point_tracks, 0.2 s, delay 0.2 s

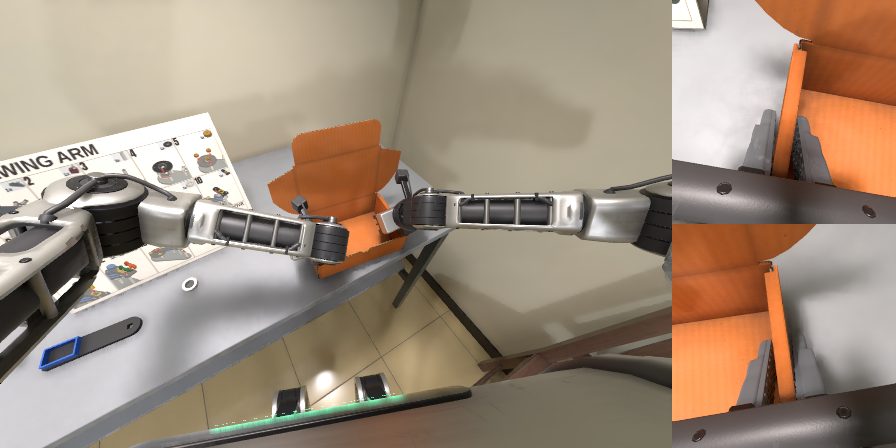R 132 -18 615, -18 2 98, 91 -38 17, 16. L -72 44 565, -29 6 96, 93 -23 29, 17. Base. Head -8 52. Camera 495, 0 -62 -78
0: (404.4, 213.8, 0.497)
1: (377.5, 219.0, 0.611)
2: (389.0, 214.0, 0.618)
10: (316.4, 241.3, 0.450)
11: (313.4, 238.8, 0.570)
12: (299.4, 242.4, 0.559)
base: (0.000, 0.000, 0.000)
head: (-0.139, 0.902)

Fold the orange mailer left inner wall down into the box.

0: (407.2, 212.1, 0.498)
1: (377.3, 216.5, 0.610)
2: (388.8, 212.9, 0.618)
10: (313.2, 242.0, 0.446)
11: (313.2, 236.3, 0.567)
12: (299.3, 240.8, 0.558)
